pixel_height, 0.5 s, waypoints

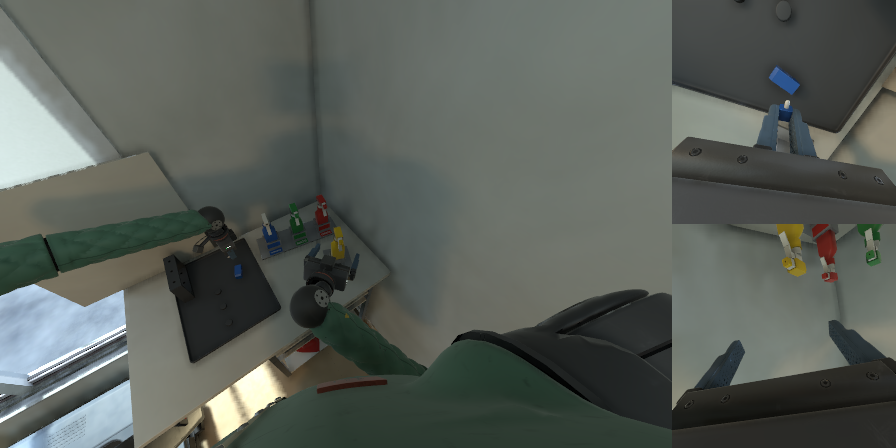R 4 553 372, 28 36 89, -95 0 30, 110. L -418 763 507, 1 100 0, -65 0 76, 15. Base. Camera 902, 0 75 66, 100 0 0

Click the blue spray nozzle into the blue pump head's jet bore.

R336252348 L243243174500578500495 B500500500
